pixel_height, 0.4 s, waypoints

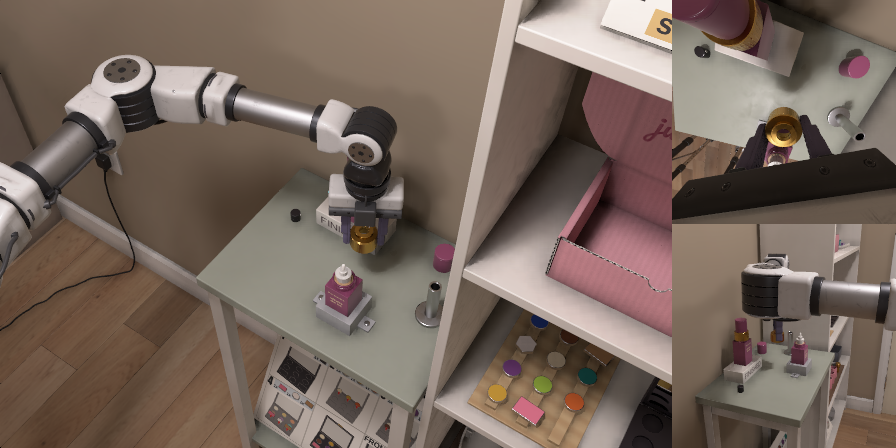R 47 971 769, 0 100 0, 100 0 -6, 44. Camera 1095, 0 77 63, 100 0 0

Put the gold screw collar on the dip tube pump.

R358225173500428500495
